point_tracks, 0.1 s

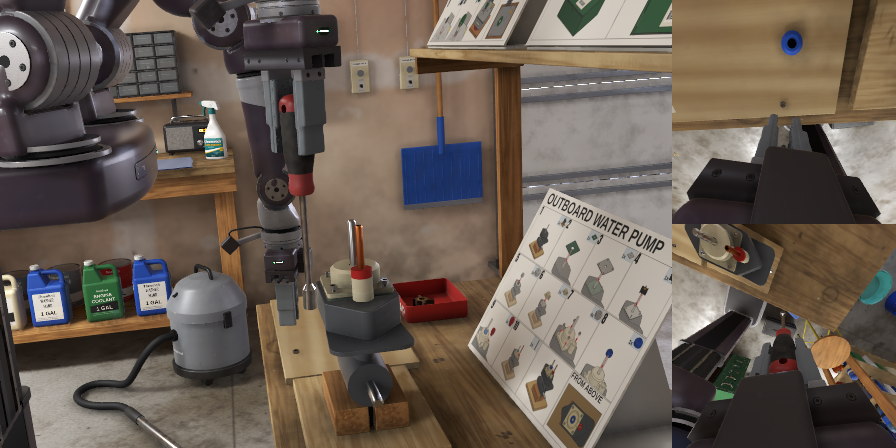R -40 -85 808, 6 97 23, 68 13 -72, 32. L -80 154 1332, 7 97 23, -11 24 -97, 19. Base. Camera 533, -7 -97 -23
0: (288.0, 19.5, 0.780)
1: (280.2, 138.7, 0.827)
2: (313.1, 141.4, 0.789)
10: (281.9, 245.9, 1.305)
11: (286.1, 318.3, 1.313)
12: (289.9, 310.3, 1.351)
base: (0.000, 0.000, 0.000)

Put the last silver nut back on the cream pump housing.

0: (288.2, 19.3, 0.780)
1: (283.1, 138.8, 0.823)
2: (310.0, 141.0, 0.792)
10: (281.1, 257.7, 1.311)
11: (285.7, 329.6, 1.320)
12: (289.7, 321.3, 1.358)
